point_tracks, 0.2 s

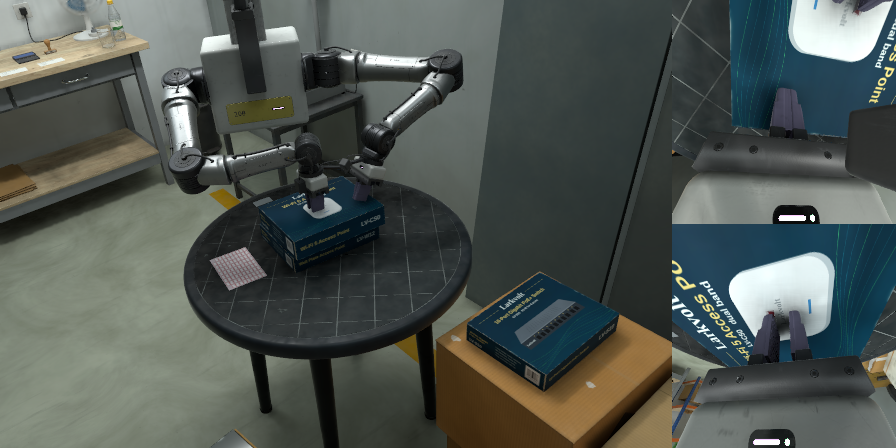R -58 -55 1681, 10 84 53, 48 42 -77, 16. L 69 -80 1691, -27 90 33, -50 -43 75, 0. Base. Camera 1724, -9 -84 -54
0: (309.3, 166.2, 1.618)
1: (311.9, 201.3, 1.695)
2: (317.6, 206.3, 1.667)
10: (371.6, 155.6, 1.652)
11: (357.4, 193.6, 1.699)
12: (361.1, 196.3, 1.684)
base: (0.000, 0.000, 0.000)

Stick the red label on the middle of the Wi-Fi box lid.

0: (310.1, 166.9, 1.614)
1: (312.6, 202.0, 1.691)
2: (318.3, 207.1, 1.663)
10: (371.6, 157.3, 1.656)
11: (357.3, 195.2, 1.703)
12: (361.3, 198.1, 1.687)
